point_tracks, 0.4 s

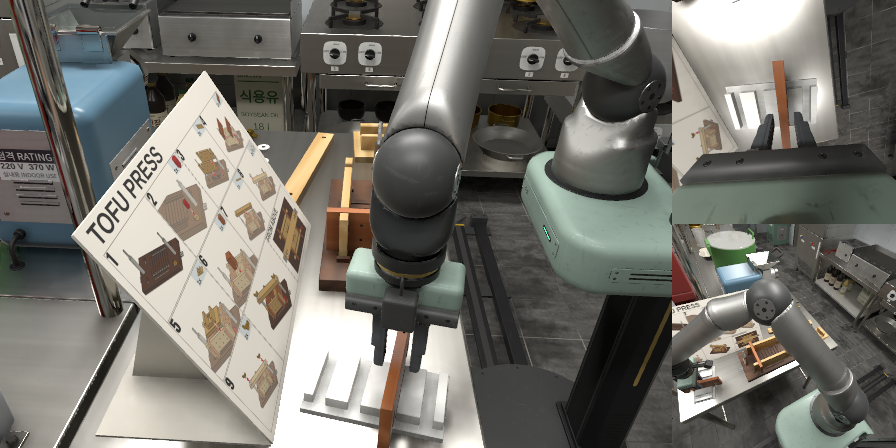R 67 143 603, -1 84 55, 97 14 -20, 28. Camera 522, 1 -84 -55
0: (405.8, 266.7, 0.537)
1: (375.2, 349.9, 0.608)
2: (418.9, 358.3, 0.598)

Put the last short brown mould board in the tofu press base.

0: (406.1, 266.3, 0.537)
1: (388.0, 352.0, 0.605)
2: (406.3, 355.5, 0.601)
